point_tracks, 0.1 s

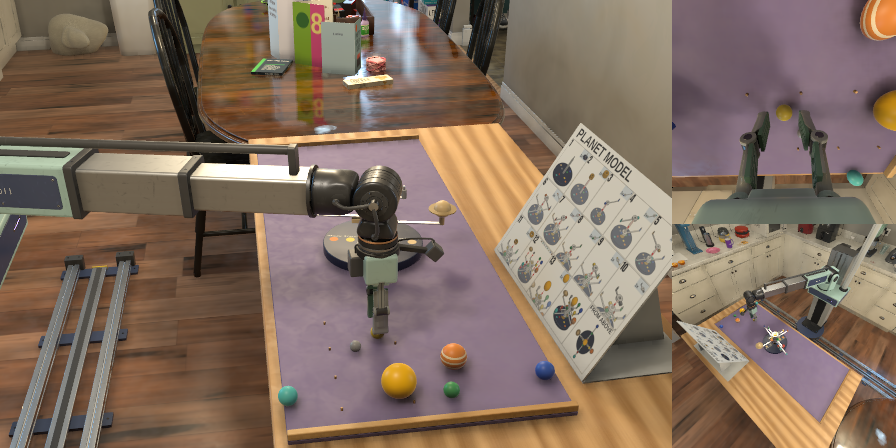R 69 155 1354, 2 88 47, 14 46 -88, 38. Camera 819, -2 -88 -47
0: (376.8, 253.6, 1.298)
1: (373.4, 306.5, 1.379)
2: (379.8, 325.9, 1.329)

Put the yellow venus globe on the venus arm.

0: (376.8, 265.4, 1.308)
1: (373.8, 318.5, 1.386)
2: (379.3, 335.6, 1.342)
